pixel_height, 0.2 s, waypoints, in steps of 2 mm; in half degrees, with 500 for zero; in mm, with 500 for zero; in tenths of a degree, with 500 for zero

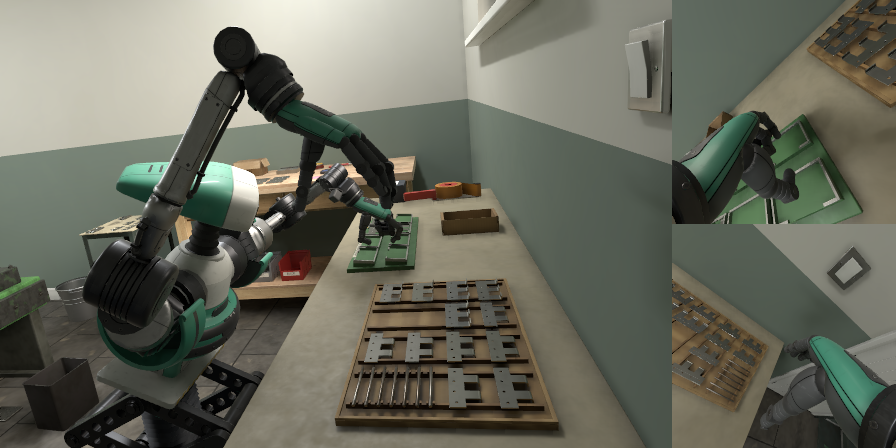R -8 129 625, -1 100 0, 98 1 -20, 96, tips 15 -12 123, 21 106 124, 4 106 125, -13 107 122, -28 104 102. L 74 394 1261, 3 100 4, -98 2 19, 32, tips 15 -14 109, 15 -79 110, 6 -43 74, -10 -40 66, -22 -39 60. Base. Camera 1304, -3 25 97, 99 13 0

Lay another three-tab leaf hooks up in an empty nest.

R342200587500500500500 L382250454499500500501t500500500i500500500m500500500r500500500l501499499 B500500500
